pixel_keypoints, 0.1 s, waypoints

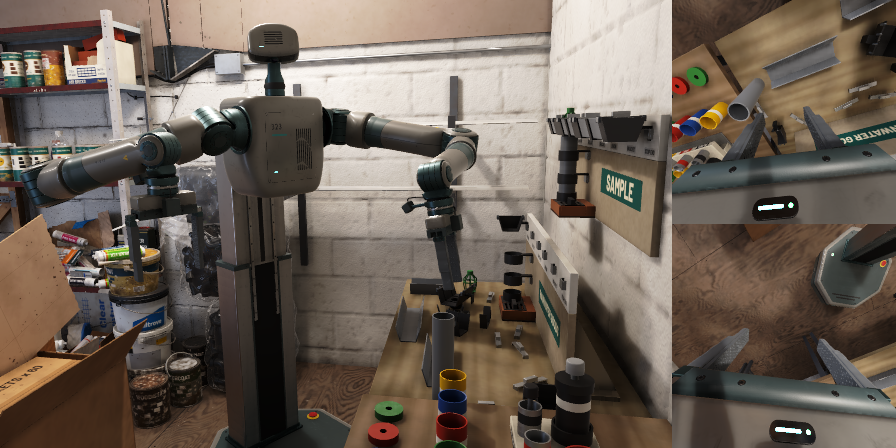R -362 98 1168, 3 98 19, 74 -15 65, 128. L 284 139 1303, 18 98 5, 44 -13 89, 72. Base. Camera 640, -3 -98 -18

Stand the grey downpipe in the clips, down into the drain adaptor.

R330485500301576500365556500 L595526443614597436591611447 B500500500
